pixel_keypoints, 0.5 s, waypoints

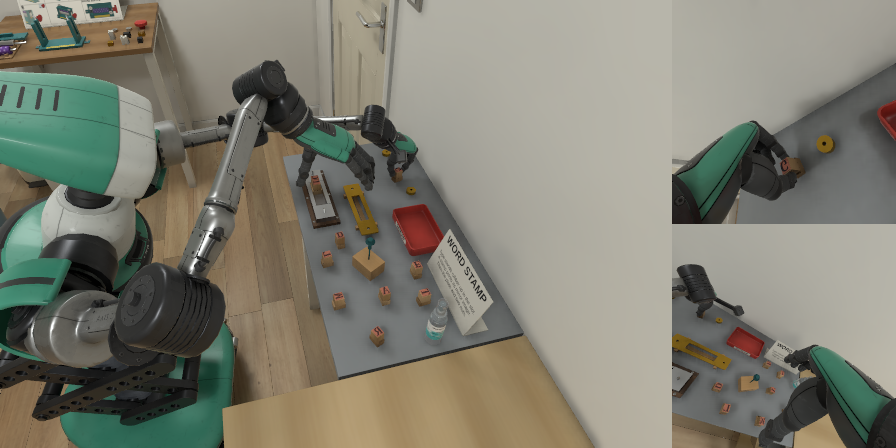R -5 -82 759, 1 69 72, 99 -8 6, 96, tips 15 -12 123, 21 106 124, 4 106 125, -13 107 122, -28 104 102. L 171 -147 1157, -7 58 81, -88 36 -33, 7, tips 15 -29 125, 16 -60 126, 7 -43 73, -10 -40 65, -21 -39 59. Camera 765, -1 -69 -72

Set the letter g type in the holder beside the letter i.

R495345500 L570356479559407483565406479t501485495i502515495m500500494r500500495l500499495
